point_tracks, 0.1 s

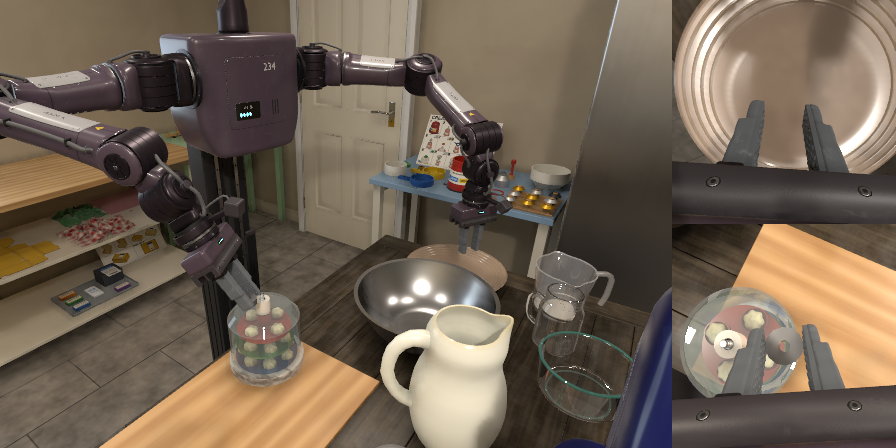R -148 122 729, 53 79 31, -10 42 -90, 28. L 343 59 1112, 0 90 43, -91 17 -37, 30. Base. Camera 618, 0 -90 -43
0: (203.1, 240.0, 0.691)
1: (251.3, 287.4, 0.750)
2: (243.1, 303.7, 0.707)
10: (474.3, 202.8, 1.060)
11: (460.1, 247.7, 1.102)
12: (475.5, 244.0, 1.121)
base: (0.000, 0.000, 0.000)

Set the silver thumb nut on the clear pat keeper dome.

0: (214.7, 229.7, 0.725)
1: (259.6, 276.7, 0.781)
2: (253.4, 289.5, 0.744)
